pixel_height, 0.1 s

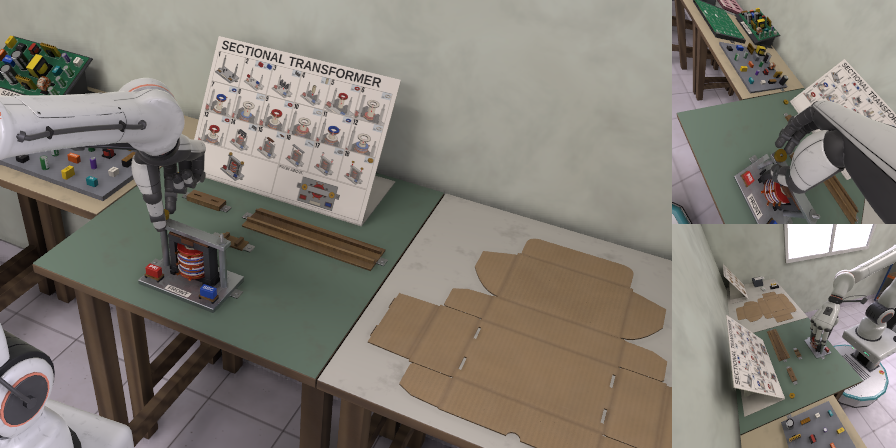R -265 768 1079, 1 100 -1, -6 1 100, 31, tips 21 40 176, 34 93 178, 9 93 178, -14 57 94, -30 56 84. Base. Camera 899, 3 58 81, 100 -5 0

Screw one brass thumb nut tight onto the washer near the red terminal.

R160210132501476501501t500500500m500500499r500500499l500500500 B500500500
